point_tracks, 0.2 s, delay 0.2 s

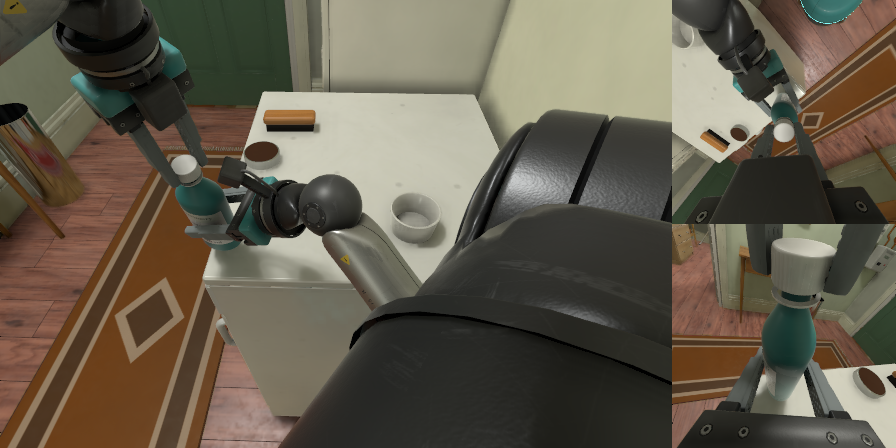R -193 -13 522, -82 3 57, 29 -84 46, 47. L -175 -67 413, -3 46 89, -65 67 -37, 29. Camera 484, 0 -66 -75
0: (260.7, 209.9, 0.453)
1: (192.3, 233.5, 0.507)
2: (213.6, 195.4, 0.538)
10: (134.8, 80.1, 0.306)
11: (166.0, 177.8, 0.404)
12: (199.8, 152.1, 0.422)

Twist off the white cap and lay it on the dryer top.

0: (260.4, 209.8, 0.452)
1: (194.6, 230.5, 0.509)
2: (212.5, 197.8, 0.535)
10: (136.6, 80.1, 0.306)
11: (182.6, 171.5, 0.408)
12: (183.5, 157.5, 0.417)
